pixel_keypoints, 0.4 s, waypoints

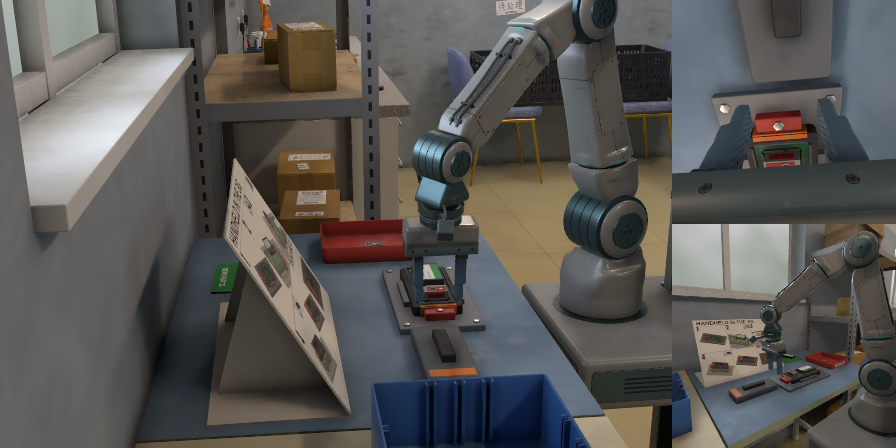R 162 107 1398, 2 92 39, -100 4 -4, 52. Base. Camera 1432, -3 -95 -31

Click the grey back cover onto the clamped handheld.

R607529438629642432582645432 B500500500
